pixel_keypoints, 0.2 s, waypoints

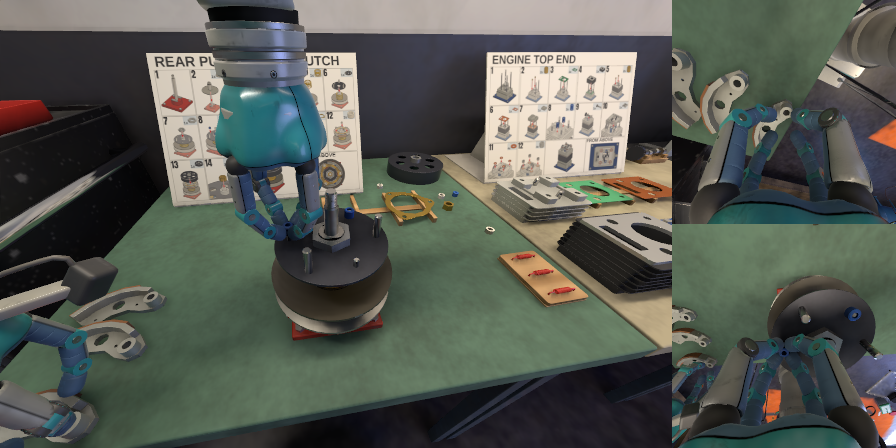R -50 0 233, -1 79 61, 74 42 -52, 7, tips 0 -10 123, 10 0 123, 0 11 123, -11 0 123. L -236 151 177, 1 80 60, 98 12 -17, 26, tips 0 19 123, 20 0 123, 0 -20 123, -19 0 123. Base. Head -9 38. Camera 272, 0 -79 -62

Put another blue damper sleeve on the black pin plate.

R431311516446498502457510519t500506497i492500496m500492496r508500495 L082673499226795497179770501t500500500i500500500m500500500r500500500 B500500500
